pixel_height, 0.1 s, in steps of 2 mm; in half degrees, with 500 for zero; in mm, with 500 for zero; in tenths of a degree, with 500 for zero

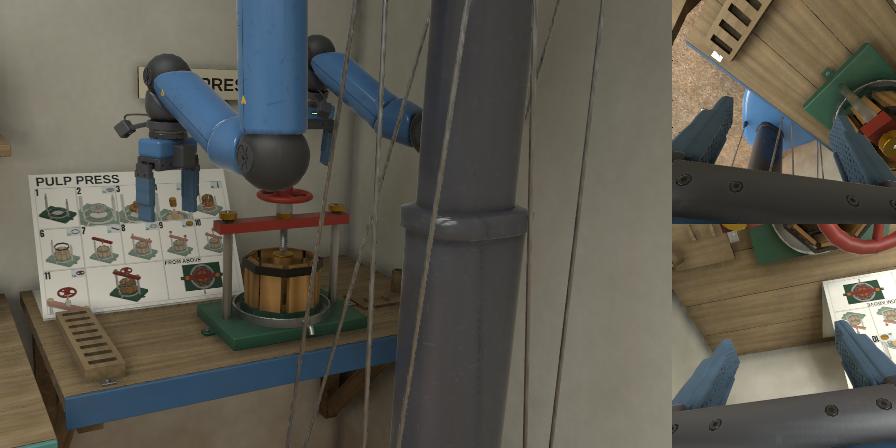R -59 214 1492, -9 98 16, -87 0 -50, 94. L -275 267 1185, 0 100 0, 50 0 86, 94. Base. Camera 1270, 1 23 97, 100 -5 0

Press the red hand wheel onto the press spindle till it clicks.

done
